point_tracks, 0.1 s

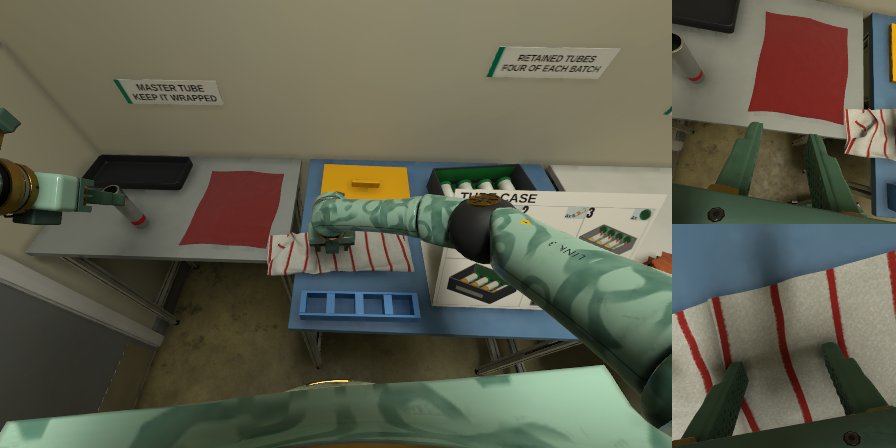R -10 63 763, 0 40 92, 100 -3 1, 64. L -397 -44 474, 8 1 100, 99 9 -8, 36. Base. Camera 679, 0 -58 -81
0: (330.6, 229.3, 0.653)
1: (316.2, 246.2, 0.763)
2: (346.6, 245.2, 0.763)
10: (17.4, 188.0, 0.354)
11: (118.4, 198.9, 0.471)
12: (88.1, 196.1, 0.476)
base: (0.000, 0.000, 0.000)

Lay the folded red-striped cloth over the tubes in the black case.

0: (331.0, 231.5, 0.660)
1: (316.6, 247.8, 0.770)
2: (346.7, 246.9, 0.771)
10: (17.9, 187.9, 0.354)
11: (118.7, 198.8, 0.472)
12: (88.5, 196.1, 0.476)
